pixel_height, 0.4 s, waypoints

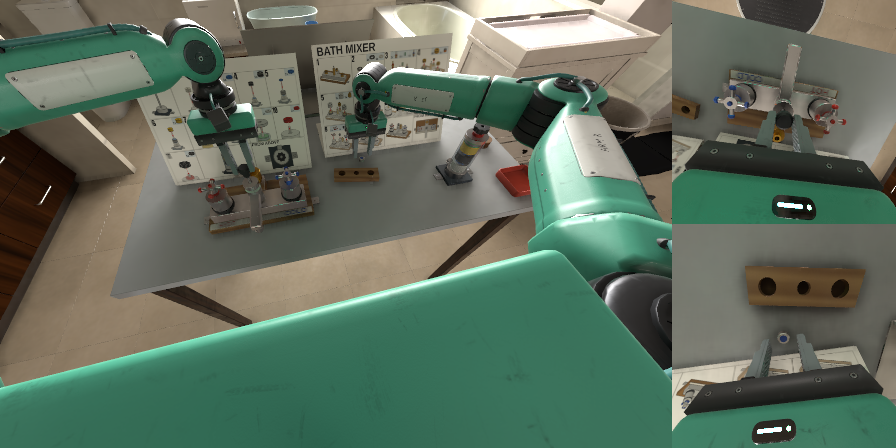R 85 489 581, 0 100 0, -97 0 -23, 38. L -207 355 374, 3 99 -13, -97 0 -24, 24. Base. Camera 524, 0 85 53, 100 0 0

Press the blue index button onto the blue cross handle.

R361151035 L244168159500500500476 B500500500
